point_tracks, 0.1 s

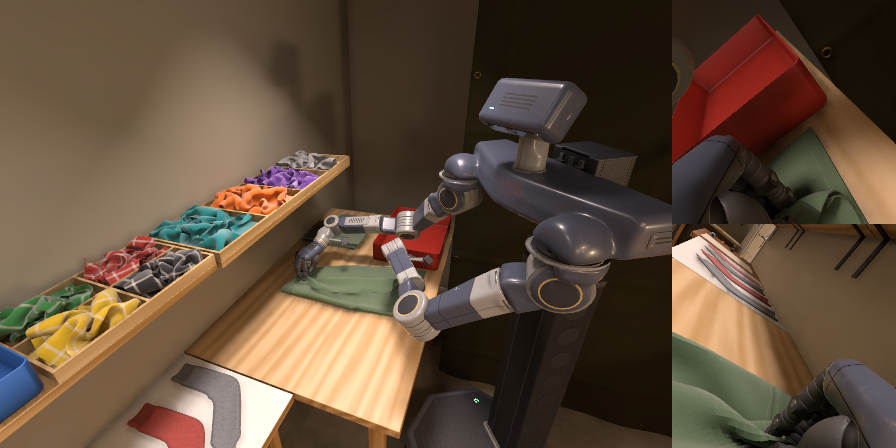R -121 204 1313, -24 96 14, -65 -5 -76, 0, tips 15 37 125, 22 51 126, 2 52 127, -12 47 121, -28 49 109. L 263 202 1259, 10 84 53, -39 52 -76, 0, tips 15 -38 125, 21 -54 127, 1 -52 126, -13 -48 122, -27 -49 109. Base. Camera 801, -6 -89 -46
0: (310.8, 246.2, 1.296)
1: (305.6, 275.5, 1.321)
2: (301.9, 275.9, 1.306)
3: (0.015, 0.037, 0.125)
4: (0.022, 0.051, 0.126)
5: (0.002, 0.052, 0.127)
6: (-0.012, 0.047, 0.121)
7: (-0.028, 0.049, 0.109)
10: (406.1, 251.6, 1.196)
11: (405.2, 279.2, 1.252)
12: (406.4, 275.7, 1.267)
13: (0.015, -0.038, 0.125)
14: (0.021, -0.054, 0.127)
15: (0.001, -0.052, 0.126)
16: (-0.013, -0.048, 0.122)
17: (-0.027, -0.049, 0.109)
base: (0.000, 0.000, 0.000)

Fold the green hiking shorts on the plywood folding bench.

0: (310.8, 246.9, 1.298)
1: (305.7, 276.2, 1.322)
2: (302.0, 276.6, 1.307)
3: (0.022, 0.084, 0.097)
4: (0.018, 0.024, 0.112)
5: (0.006, 0.035, 0.117)
6: (-0.012, 0.048, 0.121)
7: (-0.028, 0.050, 0.109)
10: (406.2, 252.2, 1.197)
11: (405.2, 279.8, 1.253)
12: (406.4, 276.3, 1.268)
13: (0.022, -0.085, 0.097)
14: (0.019, -0.025, 0.112)
15: (0.005, -0.040, 0.119)
16: (-0.013, -0.047, 0.122)
